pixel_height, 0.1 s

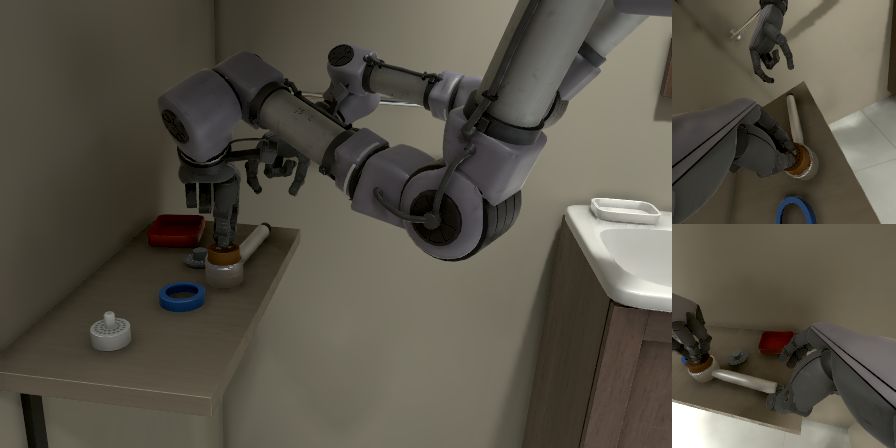R -87 329 1041, -13 79 -60, -98 0 22, 48, tips 15 15 124, 23 78 125, 5 78 125, -11 40 66, -27 38 60. L -140 345 849, 0 100 0, 4 0 -100, 2, tips 14 -38 124, 21 -56 126, 5 -55 125, -11 -41 59, -27 -38 54. Base. Camera 415, 2 35 94, 100 -4 0

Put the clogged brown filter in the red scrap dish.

R274185085500500500501t500500500i500500500m500500500r500500499l500500500 L223220092500500500498t504473488i499516493m500513493r500499498l500499499 B500500500
